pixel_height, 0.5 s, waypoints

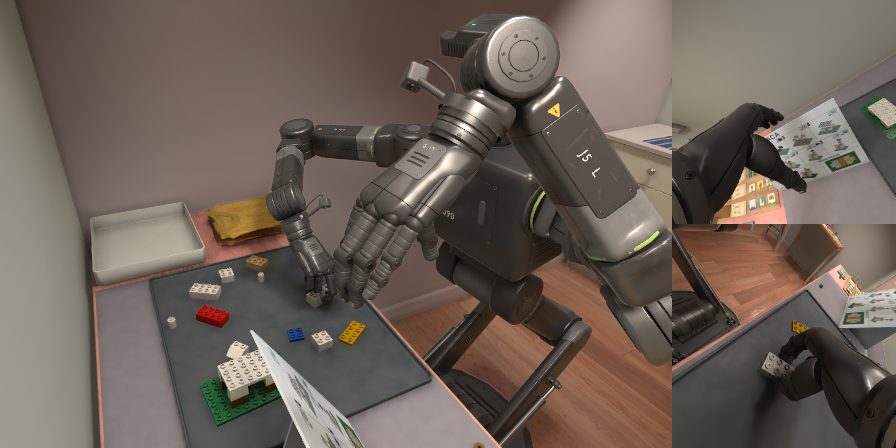R -18 630 817, 0 100 0, 68 0 -73, 26, tips 15 27 124, 23 67 125, 6 67 125, -10 40 61, -21 40 55. L 61 260 381, 0 100 0, 84 0 54, 96, tips 15 12 123, 21 -106 124, 4 -106 125, -13 -107 122, -28 -104 102. Base. Camera 656, 1 48 88, 100 -2 0

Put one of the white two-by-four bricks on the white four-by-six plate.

R312284068500531500485t503529489i498484495m500485494r500501496l500501497 L388265397 B500500500
